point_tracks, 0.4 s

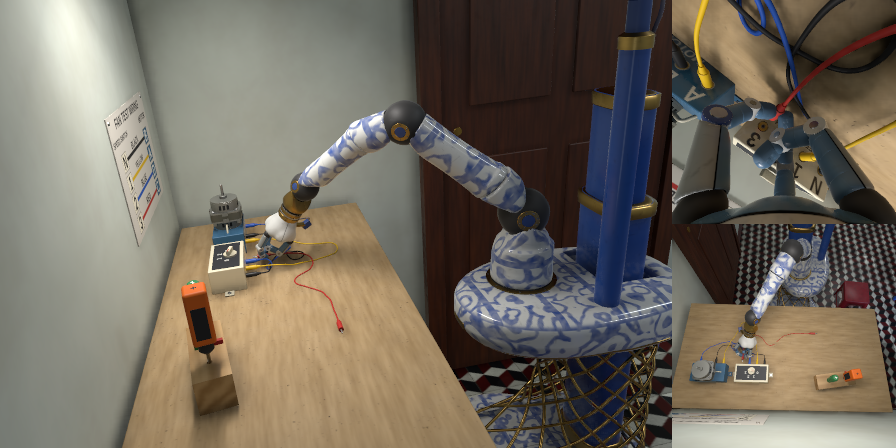R -197 90 1491, -47 73 49, 15 61 -77, 11, tips 0 -18 138, -18 -10 95, 1 2 140. Base. Camera 664, -10 -92 -39
0: (282.3, 223.5, 1.432)
1: (263.8, 251.6, 1.503)
2: (264.3, 259.0, 1.479)
3: (0.000, -0.018, 0.138)
4: (-0.018, -0.010, 0.095)
5: (0.001, 0.002, 0.140)
base: (0.000, 0.000, 0.000)

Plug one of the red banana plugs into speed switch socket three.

0: (278.2, 221.7, 1.426)
1: (260.4, 249.6, 1.500)
2: (260.7, 257.4, 1.474)
3: (0.000, -0.010, 0.134)
4: (-0.018, -0.010, 0.096)
5: (0.004, -0.013, 0.132)
